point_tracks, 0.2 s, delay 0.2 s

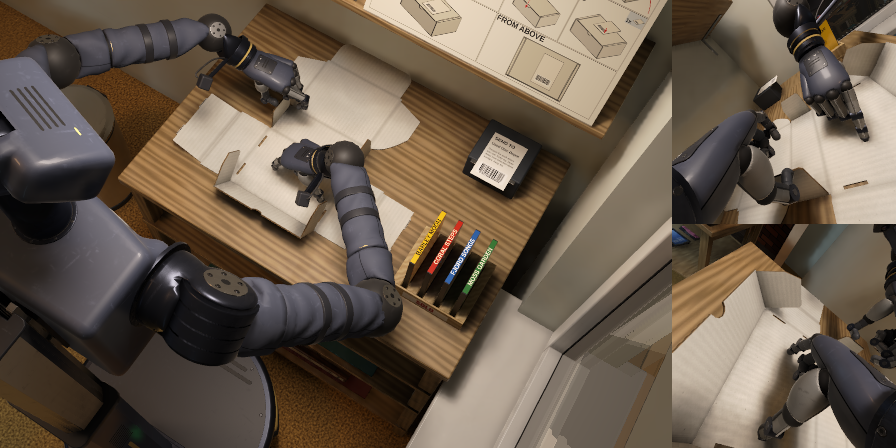R -83 -89 1614, -4 40 92, -79 -57 22, 75, tips 14 -16 121, 15 105 123, 6 43 74, -10 40 66, -21 39 59. L -100 -244 1613, 28 50 82, -89 -19 41, 27, tips 15 -19 106, 16 -78 107, 6 -44 74, -10 -40 66, -22 -39 59. Base. Camera 2228, 3 -41 -91
0: (294.9, 153.3, 1.504)
1: (313.4, 193.4, 1.604)
2: (278.2, 168.2, 1.625)
3: (0.014, -0.016, 0.121)
4: (0.015, 0.105, 0.123)
5: (0.006, 0.043, 0.074)
6: (-0.010, 0.040, 0.066)
7: (-0.021, 0.039, 0.059)
10: (267.7, 68.8, 1.515)
11: (278.0, 105.3, 1.623)
12: (297.3, 108.1, 1.604)
13: (0.015, -0.019, 0.106)
14: (0.016, -0.078, 0.107)
15: (0.006, -0.044, 0.074)
16: (-0.010, -0.040, 0.066)
17: (-0.022, -0.039, 0.059)
base: (0.000, 0.000, 0.000)

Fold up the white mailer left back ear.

0: (296.1, 158.7, 1.521)
1: (311.9, 196.9, 1.621)
2: (282.4, 176.2, 1.640)
3: (0.013, -0.006, 0.123)
4: (0.016, 0.091, 0.127)
10: (286.7, 87.7, 1.535)
11: (295.7, 122.2, 1.644)
12: (317.1, 123.8, 1.624)
13: (0.015, -0.015, 0.107)
17: (-0.021, -0.039, 0.059)
